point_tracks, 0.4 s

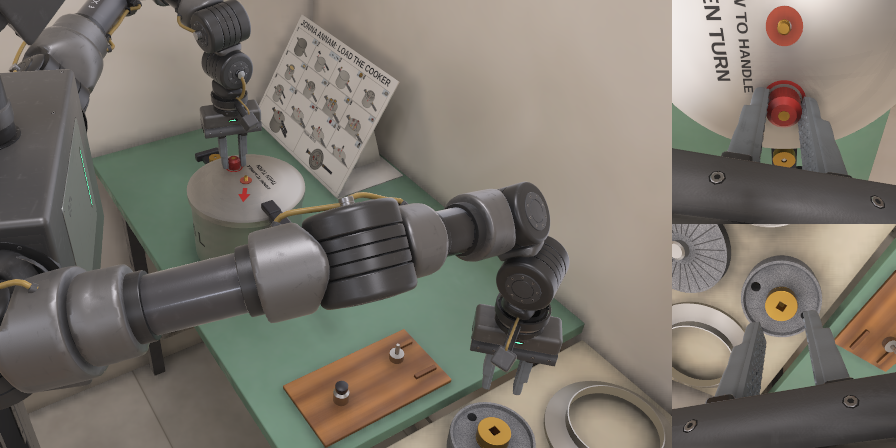R 234 221 1006, -3 78 62, -98 -16 15, 32. L -207 -129 1445, -3 78 62, -95 18 -27, 25. Base. Camera 988, 3 -78 -62
0: (518.1, 320.8, 0.932)
1: (520.3, 384.0, 1.002)
2: (483.3, 376.8, 1.010)
10: (229.1, 106.8, 1.370)
11: (221.7, 161.0, 1.439)
12: (243.6, 157.6, 1.451)
base: (0.000, 0.000, 0.000)

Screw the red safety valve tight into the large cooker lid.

0: (518.3, 320.7, 0.931)
1: (520.4, 383.9, 1.002)
2: (483.4, 376.7, 1.010)
10: (229.1, 107.1, 1.370)
11: (227.6, 159.8, 1.443)
12: (237.6, 159.3, 1.446)
